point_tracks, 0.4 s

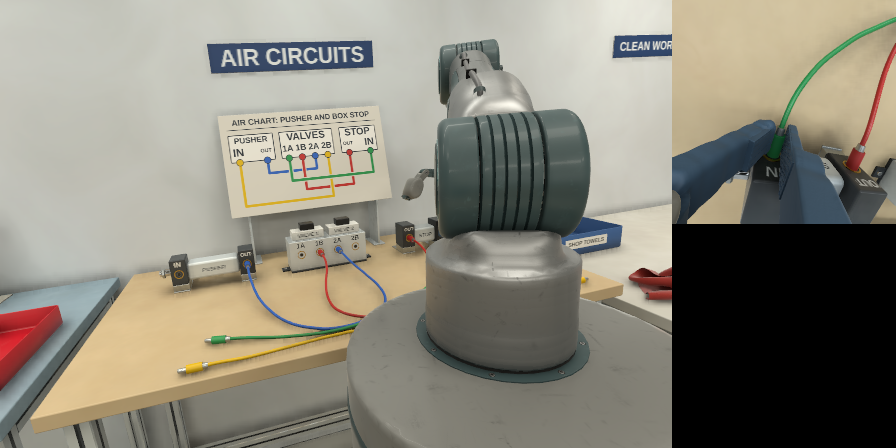R 321 27 1101, -8 98 19, -96 -2 -27, 12. Base. Camera 1230, -8 -97 -24
0: (448.8, 191.9, 1.078)
1: (448.1, 232.3, 1.106)
2: (438.5, 232.1, 1.097)
base: (0.000, 0.000, 0.000)

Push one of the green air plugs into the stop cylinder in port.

0: (448.9, 192.1, 1.077)
1: (446.2, 232.3, 1.104)
2: (440.2, 232.2, 1.098)
